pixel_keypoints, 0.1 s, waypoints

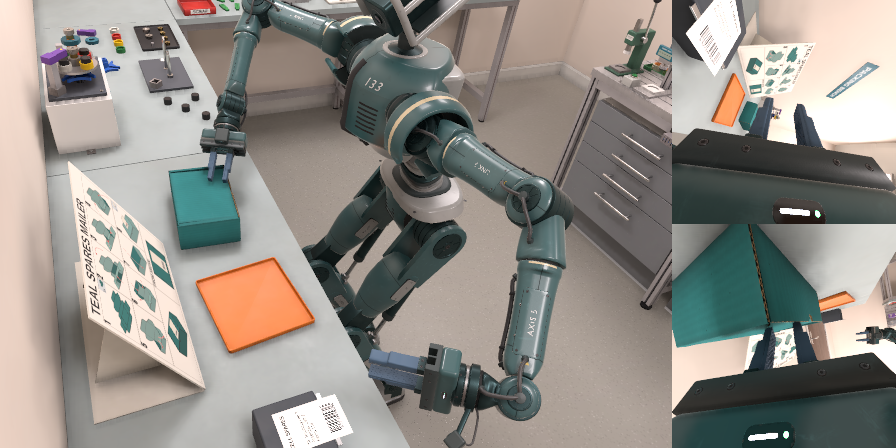R -295 -119 1403, -9 93 -36, 99 10 1, 26. L 64 217 865, -96 -18 22, -2 -73 -68, 30. Base. Camera 915, 8 -76 -64

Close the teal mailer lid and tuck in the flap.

R390366501373427501391430501 L617736499539694500539722500 B500500500
